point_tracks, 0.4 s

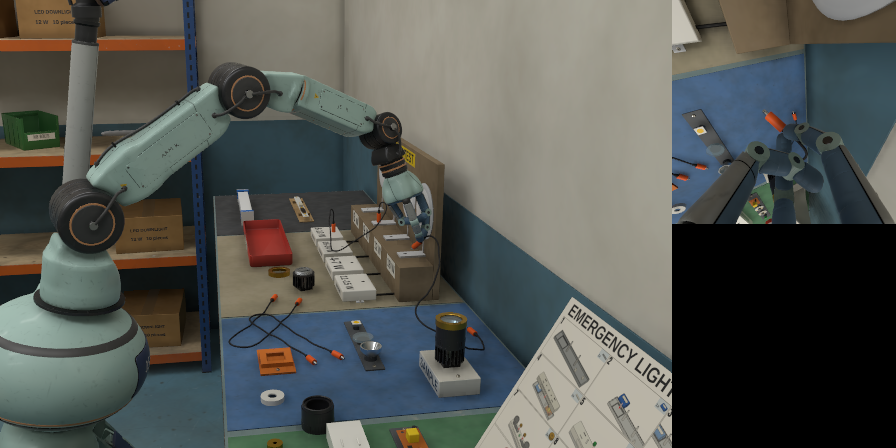R 187 25 1662, 36 92 15, 80 -22 -56, 12, tips 0 29 101, 7 4 146, -5 3 147. Base. Camera 673, 0 -96 -27
0: (399.4, 185.0, 1.644)
1: (411.6, 235.7, 1.671)
2: (423.8, 232.7, 1.653)
3: (0.000, 0.029, 0.101)
4: (0.007, 0.004, 0.146)
5: (-0.005, 0.003, 0.147)
base: (0.000, 0.000, 0.000)

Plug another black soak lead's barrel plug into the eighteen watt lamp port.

0: (371.5, 183.4, 1.729)
1: (399.8, 223.1, 1.761)
2: (409.4, 215.5, 1.751)
4: (-0.004, 0.002, 0.141)
5: (0.006, 0.001, 0.141)
